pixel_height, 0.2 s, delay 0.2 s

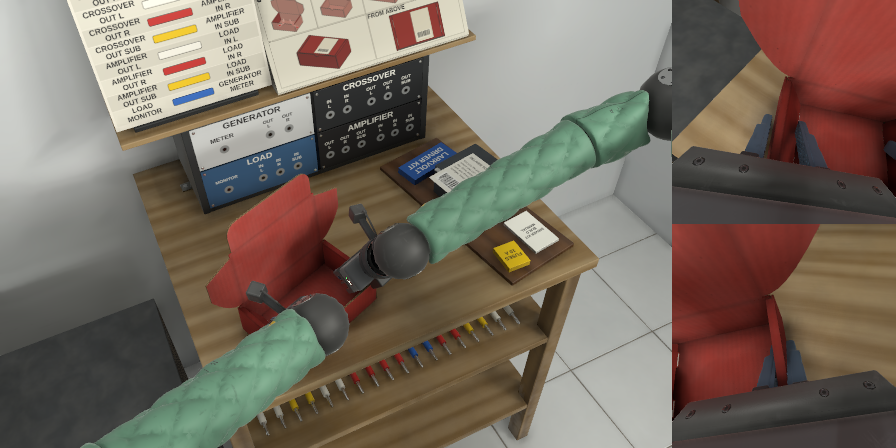R -39 944 775, -46 76 46, 69 -2 72, 9. L -170 926 635, -48 74 47, 70 -1 71, 34. Base. Camera 968, -4 73 69, 100 6 0

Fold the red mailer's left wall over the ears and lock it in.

R344270021503500502491 L263334036485499514466 B500500501
